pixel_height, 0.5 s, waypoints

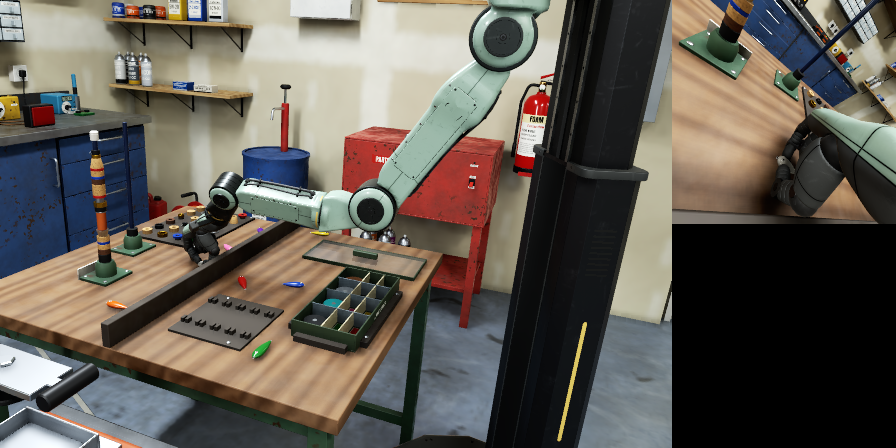R -312 563 1295, 10 99 11, -74 0 67, 3, tips 23 40 128, 24 71 130, 8 54 77, -13 50 69. Base. Camera 562, 2 32 95, 100 -5 0

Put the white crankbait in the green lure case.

R208240069500499500497t500506498i501494498m500500500r500502499 B500500500
